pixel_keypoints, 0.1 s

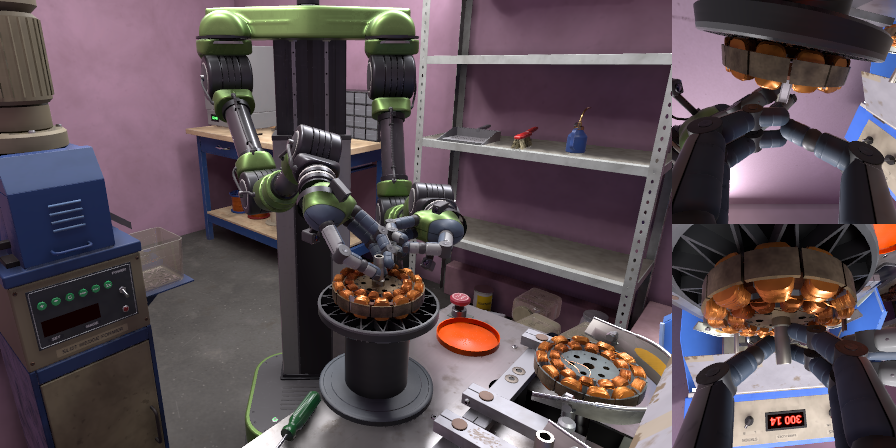R 60 60 674, 62 74 -26, 62 -26 74, 8, tips 0 -15 146, 12 12 147, -12 9 146. L 98 37 704, -63 27 -73, 78 27 -57, 0, tips 0 6 129, 12 -4 131, -12 -4 130. Camera 480, 0 -94 -33

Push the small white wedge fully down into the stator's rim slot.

R490469503538562508545556499t500509496i500498500m500499499 L601504498570538497558532497t500499499i500501499m500502499
